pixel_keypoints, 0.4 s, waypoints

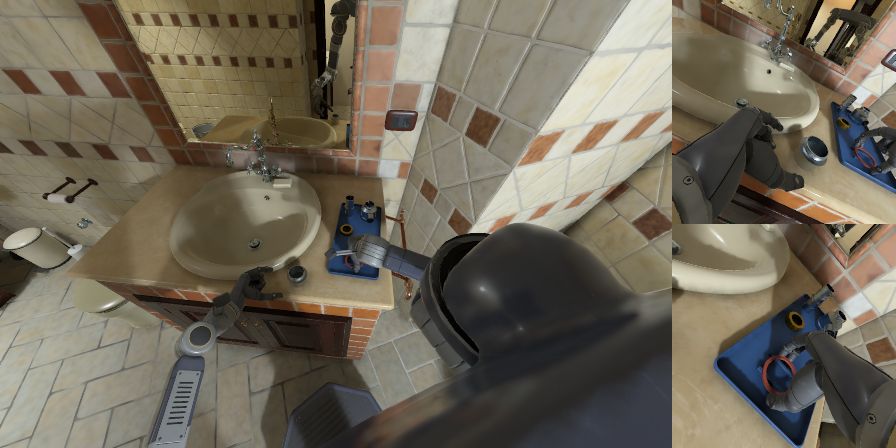R 63 120 766, 0 67 74, -10 -74 66, 60, tips 15 8 125, 24 83 125, 6 83 125, -10 41 62, -21 39 56. L -188 175 673, 77 4 64, 46 66 -59, 55, tips 15 1 125, 15 -94 125, 7 -44 74, -10 -40 66, -22 -39 60. Base. Head -35 48. Camera 670, 0 -67 -75

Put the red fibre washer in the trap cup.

R520517493519562500517537489t500505500i499496500m500497500r499501496l500501498 L395593499441602496432568503t500500500i500499500m500500500r500500499l501500500 B500500500 E501500
